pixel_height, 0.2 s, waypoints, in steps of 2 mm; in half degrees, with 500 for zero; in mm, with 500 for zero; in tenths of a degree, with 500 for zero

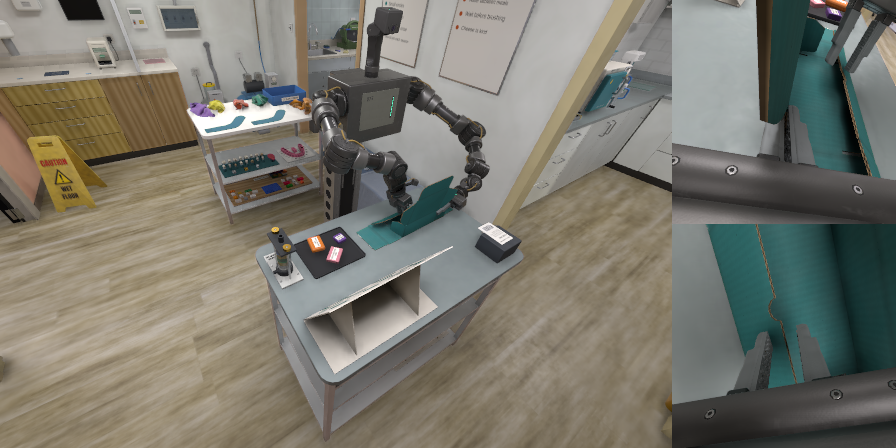R 334 787 989, 35 93 10, 54 -11 -83, 27. L 497 779 996, -76 41 -50, -55 -2 83, 3. Base. Camera 1659, 3 66 75, 100 -4 0

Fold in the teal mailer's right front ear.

R401215428498500501499 L437210439501501501497 B500500500
